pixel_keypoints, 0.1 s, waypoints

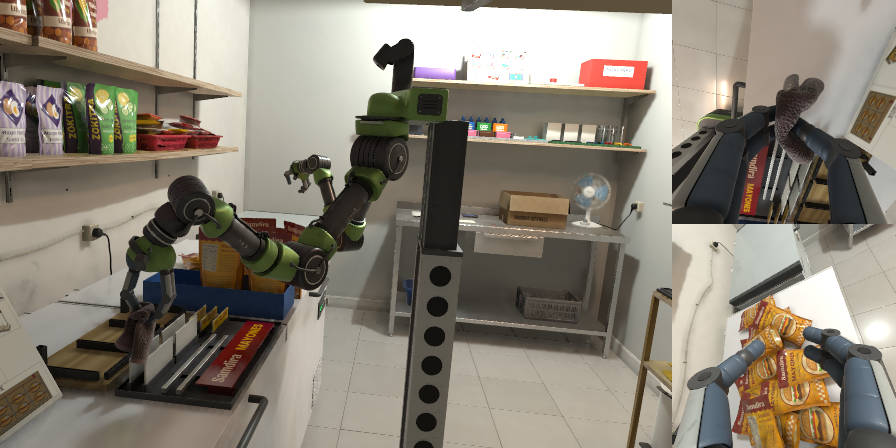R -179 -172 2350, -22 48 85, 87 49 -5, 42, tips 0 -30 146, 12 29 147, -12 29 147. L -355 173 1006, -6 99 8, -100 -6 -1, 0, tips 0 11 145, 12 -6 147, -12 -5 147. Base. Camera 1477, 6 -98 -17

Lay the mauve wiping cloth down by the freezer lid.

R463418500452435500466447500t500499500i500501500m500500500 L316541501309634500319635500t500478488i500519490m500518491 B510516486
